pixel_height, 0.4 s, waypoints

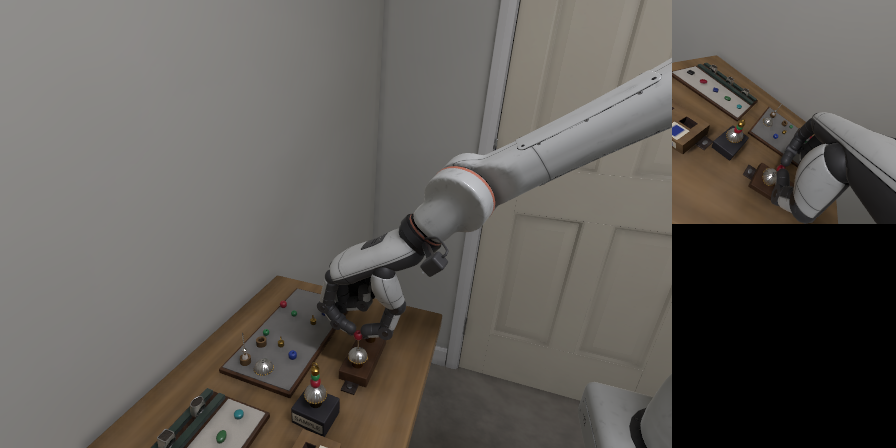R 41 417 518, 0 100 0, -92 0 39, 0, tips 25 51 154, 26 80 157, 9 64 89, -14 61 80, -31 59 72. Camera 497, 0 39 92, 100 -1 0

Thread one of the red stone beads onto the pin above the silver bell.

R357338070500500500500t500505498i500496498m500499501r500500500l501500500
